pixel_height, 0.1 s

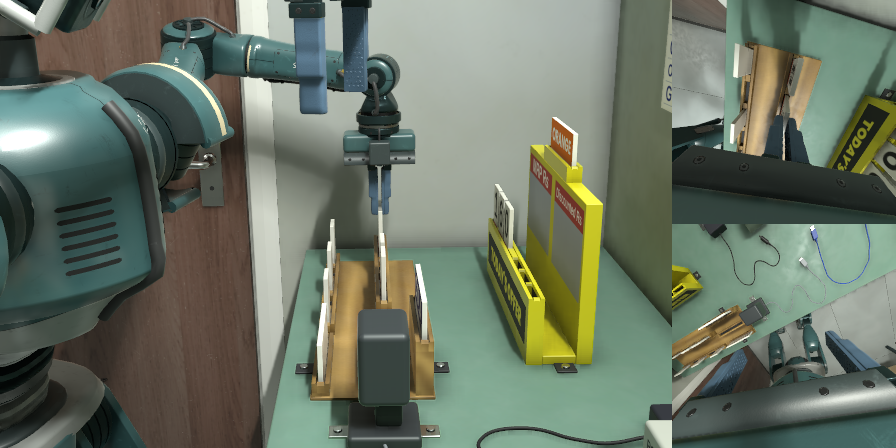R -3 97 699, 0 100 0, -29 0 -96, 110. L 60 367 1270, 0 100 0, 100 0 -3, 5. Base. Camera 495, -1 30 95, 100 3 0

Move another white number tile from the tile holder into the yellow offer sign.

R335086398 L379183164500500500495
